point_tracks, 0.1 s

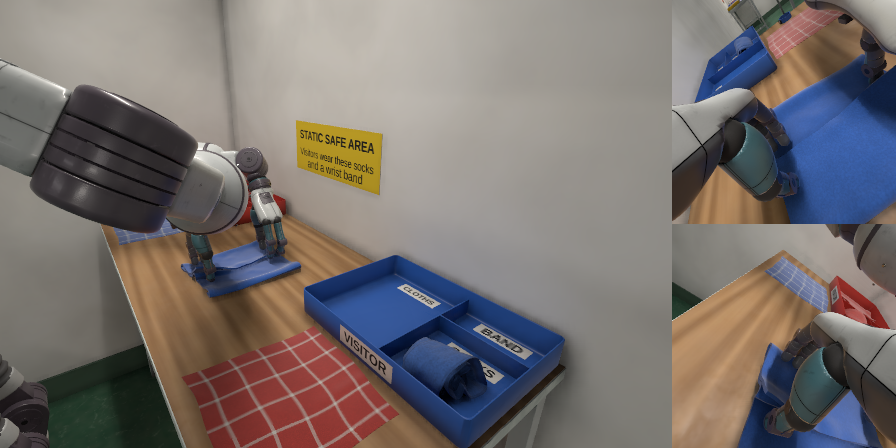R -350 110 963, -4 92 40, -58 -35 73, 80, tips 21 7 153, 30 107 155, 6 107 154. L -198 69 1055, -1 94 35, -59 -29 76, 44, tips 21 -26 153, 30 -90 155, 6 -91 154. Base. Camera 477, 1 -93 -36
0: (197.5, 223.1, 0.915)
1: (208.7, 273.3, 0.926)
2: (196.7, 256.9, 1.000)
3: (0.021, 0.007, 0.153)
4: (0.030, 0.107, 0.155)
5: (0.006, 0.107, 0.154)
10: (264.2, 207.4, 1.013)
11: (261.7, 243.1, 1.080)
12: (271.6, 250.7, 1.031)
13: (0.021, -0.026, 0.153)
14: (0.030, -0.090, 0.155)
15: (0.006, -0.091, 0.154)
base: (0.000, 0.000, 0.000)

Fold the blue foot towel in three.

0: (197.4, 223.4, 0.916)
1: (208.7, 273.4, 0.927)
2: (196.8, 257.5, 1.000)
5: (0.006, 0.106, 0.154)
10: (264.2, 207.4, 1.013)
11: (261.7, 243.2, 1.079)
12: (271.6, 250.8, 1.031)
13: (0.022, -0.026, 0.153)
14: (0.030, -0.091, 0.155)
